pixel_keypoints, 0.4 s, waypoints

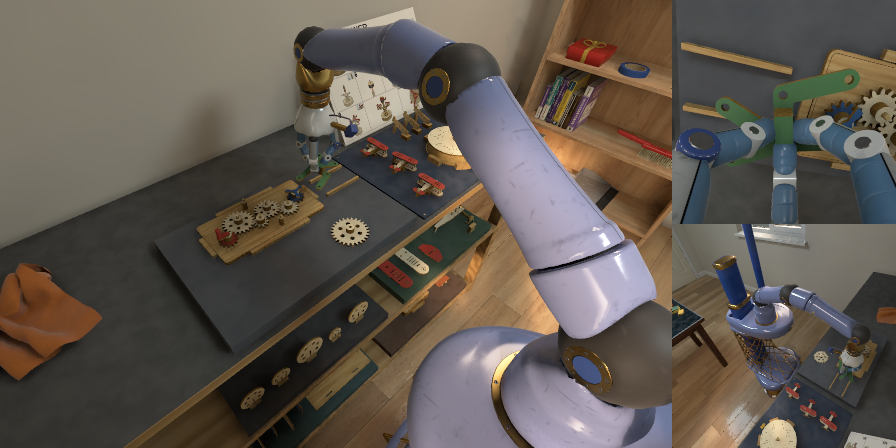R -45 -139 849, -2 72 69, -91 28 -32, 7, tips 0 -14 146, 11 7 146, -6 4 143. Base. Camera 606, 0 -71 -71

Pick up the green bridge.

R464346476471419474462420481t500509496i493489495m502498499 B500500500
